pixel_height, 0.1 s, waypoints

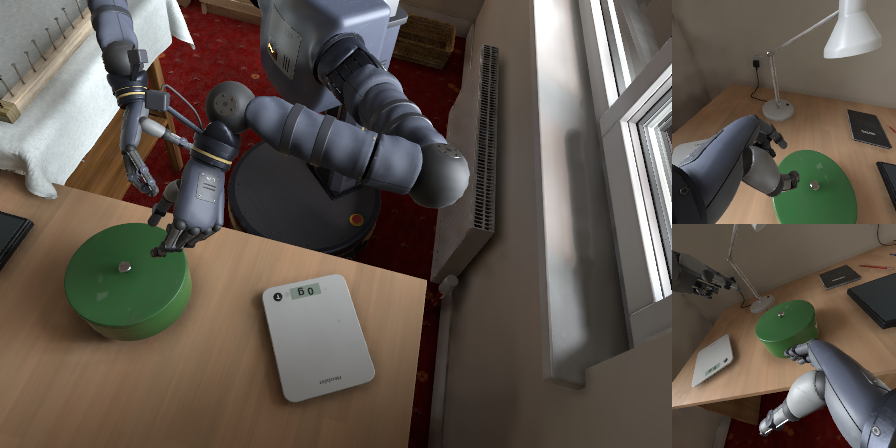R -225 731 569, 75 56 -34, -48 12 -87, 96, tips 15 -12 123, 21 106 124, 4 106 125, -13 107 122, -28 104 102. L -187 615 347, -61 77 -17, -27 0 96, 24, tips 15 -19 124, 16 -72 125, 6 -44 74, -10 -40 66, -21 -39 59. Camera 842, 12 84 53, 99 -14 0

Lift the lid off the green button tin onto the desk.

R171166112500499500500 L140234218501504495496t500495499i500504499m500500500r500500500l500500500
